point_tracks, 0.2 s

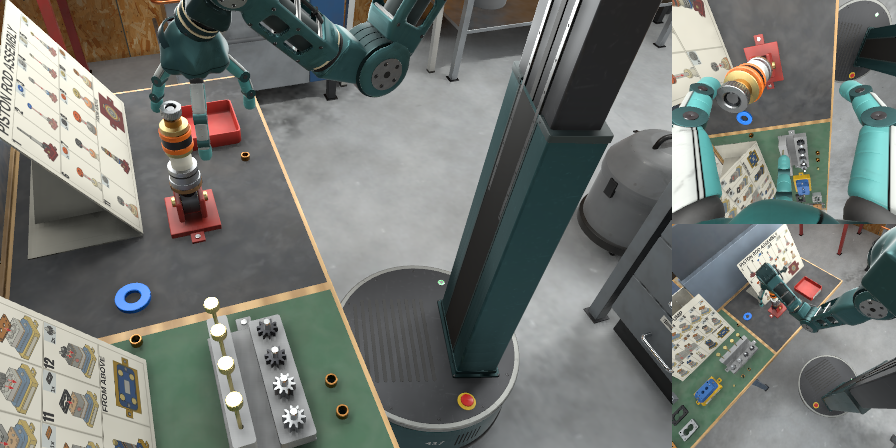R -200 -162 855, -4 68 73, 93 29 -22, 144, tips 0 -86 152, 67 39 153, -67 39 153. Camera 1609, 4 -68 -73
0: (193.0, 45.5, 0.768)
1: (158.3, 104.2, 0.874)
2: (252.6, 130.7, 0.837)
3: (0.000, -0.086, 0.152)
4: (0.067, 0.039, 0.153)
5: (-0.067, 0.039, 0.153)

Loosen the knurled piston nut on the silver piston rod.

0: (179.2, 40.5, 0.772)
1: (150.1, 100.6, 0.876)
2: (235.6, 124.5, 0.843)
3: (0.000, -0.084, 0.153)
4: (0.058, 0.034, 0.153)
5: (-0.058, 0.034, 0.153)
